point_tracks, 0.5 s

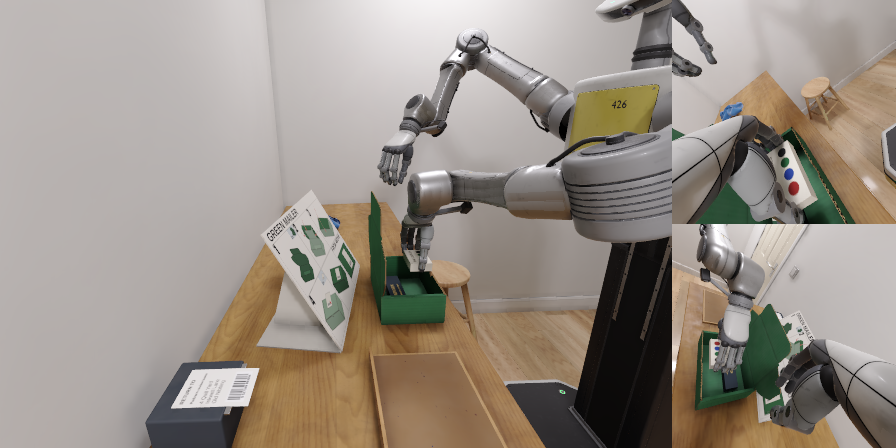R 184 -134 963, -5 95 31, -70 19 -69, 26, tips 15 29 134, 25 72 135, 6 72 135, -11 72 131. L 218 89 836, 4 95 30, 0 30 -95, 85, tips 11 -2 134, 24 -102 136, 7 -103 135, -11 -102 131. Base. Camera 468, -4 -95 -31
0: (400.4, 137.7, 0.926)
1: (400.3, 178.0, 0.979)
2: (391.5, 179.4, 0.947)
3: (0.015, 0.029, 0.134)
4: (0.025, 0.072, 0.135)
5: (0.006, 0.072, 0.135)
6: (-0.011, 0.072, 0.131)
10: (420.2, 212.8, 0.800)
11: (423.4, 265.4, 0.786)
12: (413.4, 249.2, 0.886)
13: (0.011, -0.002, 0.134)
14: (0.024, -0.102, 0.136)
15: (0.007, -0.103, 0.135)
16: (-0.011, -0.102, 0.131)
base: (0.000, 0.000, 0.000)

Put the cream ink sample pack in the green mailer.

0: (400.5, 137.6, 0.926)
1: (400.4, 178.0, 0.979)
2: (391.7, 179.3, 0.947)
3: (0.015, 0.030, 0.134)
10: (419.9, 233.4, 0.816)
11: (422.3, 283.8, 0.810)
12: (413.9, 268.3, 0.895)
13: (0.010, -0.020, 0.134)
14: (0.024, -0.092, 0.137)
15: (0.006, -0.098, 0.135)
16: (-0.011, -0.098, 0.131)
